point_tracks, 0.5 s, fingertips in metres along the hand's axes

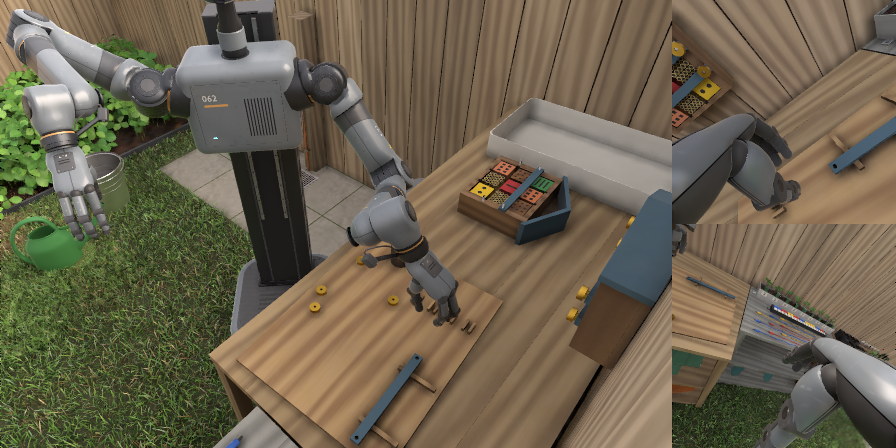R -484 -25 974, 6 73 68, 37 62 -69, 96, tips 17 -13 122, 29 106 123, 6 107 125, -18 107 121. L 193 181 988, 5 73 68, -77 -41 49, 31, tips 17 -23 124, 26 -70 125, 6 -70 125, -13 -40 66. Base. Camera 946, -5 -73 -68
0: (71.4, 162.6, 0.893)
1: (96.3, 194.3, 1.015)
2: (97.5, 228.6, 0.934)
3 thumb: (0.017, -0.013, 0.122)
4 index: (0.029, 0.106, 0.123)
5 middle: (0.006, 0.107, 0.125)
6 ring: (-0.018, 0.107, 0.121)
10: (433.4, 272.6, 0.906)
11: (418.0, 304.8, 1.000)
12: (439.1, 316.9, 0.976)
13 thumb: (0.017, -0.023, 0.124)
14 index: (0.026, -0.070, 0.125)
15 middle: (0.006, -0.070, 0.125)
16 ring: (-0.013, -0.040, 0.066)
base: (0.000, 0.000, 0.000)

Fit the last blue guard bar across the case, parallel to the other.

0: (71.3, 162.6, 0.893)
1: (96.3, 194.3, 1.015)
2: (97.6, 228.6, 0.934)
10: (400.7, 319.7, 0.839)
11: (386.9, 350.0, 0.933)
12: (409.1, 364.1, 0.908)
15 middle: (0.006, -0.070, 0.124)
